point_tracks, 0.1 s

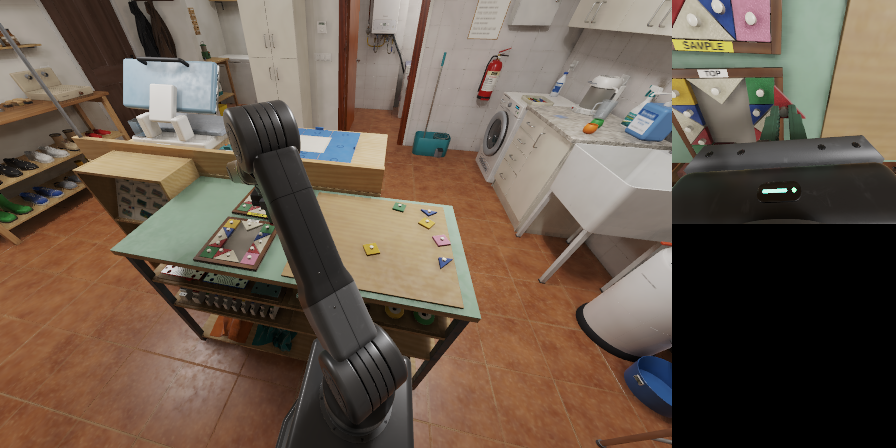R -235 -19 892, 0 74 67, 99 7 -9, 12. Base. Head 11 42. Camera 666, 0 -74 -67
0: (266.4, 191.4, 0.812)
1: (268.6, 217.6, 0.894)
2: (276.9, 218.2, 0.891)
base: (0.000, 0.000, 0.000)
head: (0.198, 0.732)

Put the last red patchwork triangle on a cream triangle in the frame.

0: (252.0, 190.1, 0.818)
1: (256.7, 216.3, 0.899)
2: (261.9, 216.7, 0.898)
